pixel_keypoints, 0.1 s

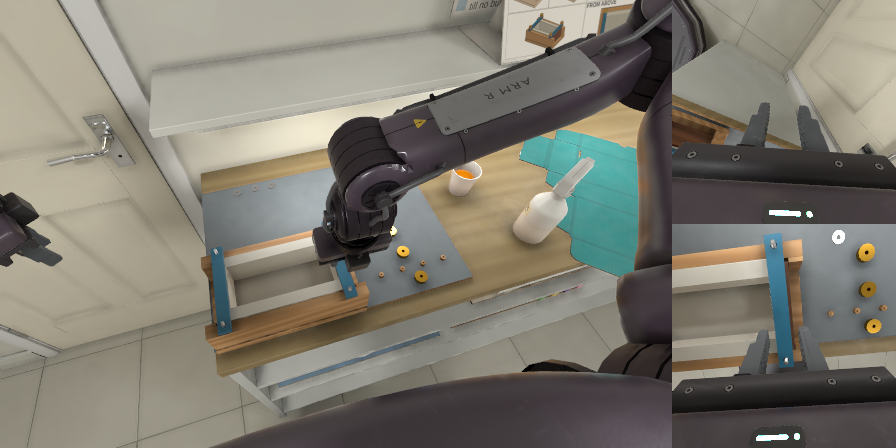R 16 59 586, -7 37 93, 96 -21 16, 33. L -476 43 536, -4 45 89, -72 -63 28, 32. Base. Head -16 54. Camera 659, 0 -59 -81

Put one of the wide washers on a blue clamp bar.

R523496524502538520527533515 L145486501203522501218553501 B500500500
